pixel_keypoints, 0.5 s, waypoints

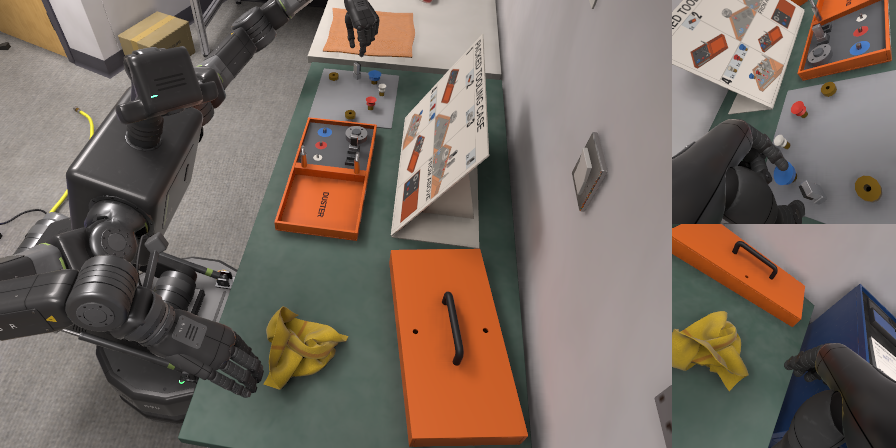R -177 211 752, -1 64 77, 99 13 -10, 96, tips 15 -12 123, 21 106 124, 4 106 125, -13 107 122, -28 104 102. L 60 -500 1416, 0 64 76, -48 -67 56, 21, tips 15 -21 124, 15 -72 125, 7 -43 74, -10 -40 66, -21 -39 60. Base. Camera 862, 0 -64 -77

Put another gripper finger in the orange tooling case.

R367649500346697500420715500 L522205531516259527523267531t500500500i500500500m500499500r500500500l500500500 B500500500
